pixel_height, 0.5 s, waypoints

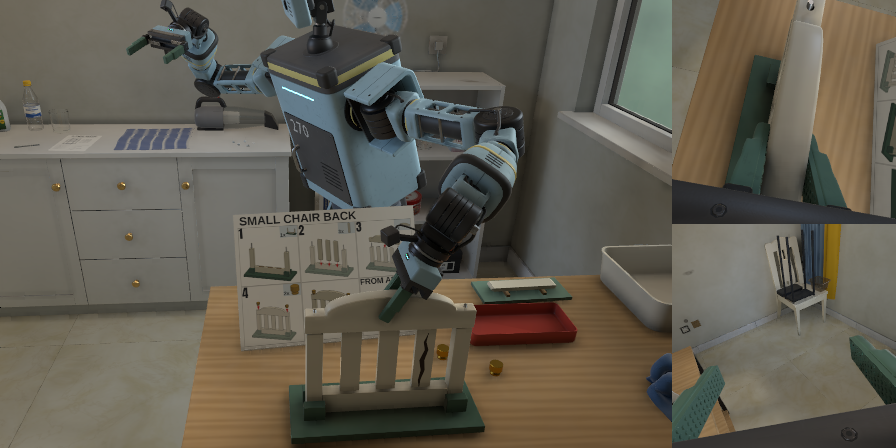R -496 273 1587, -40 29 -87, -92 -9 39, 110. L 101 572 847, -49 87 -4, -9 0 100, 26. Base. Camera 812, 1 43 90, 100 -3 0

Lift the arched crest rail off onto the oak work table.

R148053540500500500500 L385294267500500500487 B500500500
